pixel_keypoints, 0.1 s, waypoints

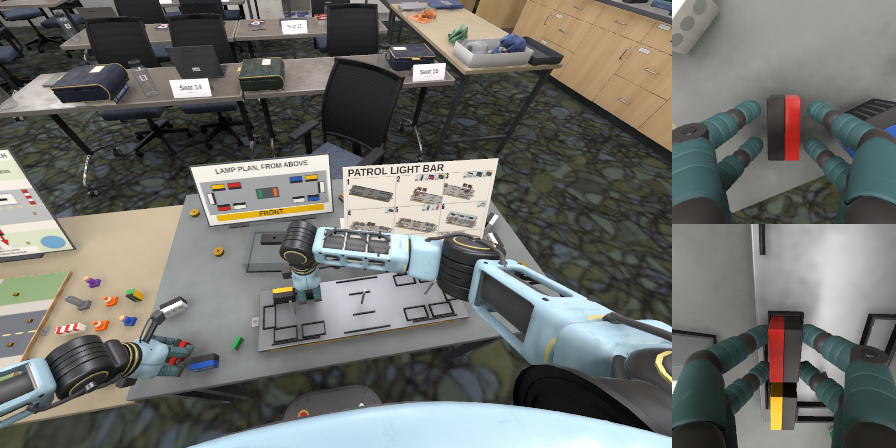R -71 173 663, 0 61 79, 19 77 -60, 20, tips 19 -17 130, 19 19 131, -19 18 131, -19 -18 131. L -382 307 590, 7 39 92, 96 23 -17, 37, tips 19 27 130, 19 -27 131, -19 -27 131, -19 27 131. Base. Camera 1535, 0 -61 -79

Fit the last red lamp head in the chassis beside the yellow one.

R468563500472589494473601507t500513495i500479492m500481492r500519492 L299699500346695502333687496t500490500i500511500m500510500r500490500 B501501500
